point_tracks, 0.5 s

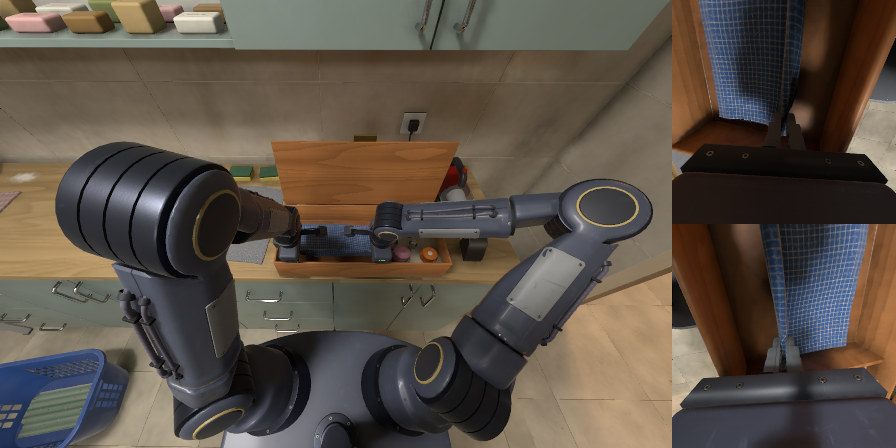R 120 86 699, 0 42 91, 1 -91 42, 6. L -123 85 699, 0 41 91, -1 91 -41, 7. Base. Head 0 53. Camera 651, 0 -61 -80
0: (380.5, 236.7, 0.590)
1: (373.7, 254.6, 0.694)
2: (373.2, 246.7, 0.705)
10: (288.4, 236.4, 0.590)
11: (295.3, 254.4, 0.693)
12: (296.0, 246.1, 0.705)
base: (0.000, 0.000, 0.000)
head: (0.001, 0.919)

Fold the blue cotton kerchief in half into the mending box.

0: (380.3, 237.4, 0.591)
1: (373.5, 255.3, 0.695)
2: (373.0, 247.9, 0.705)
10: (288.7, 236.8, 0.592)
11: (295.4, 254.9, 0.695)
12: (296.0, 247.6, 0.705)
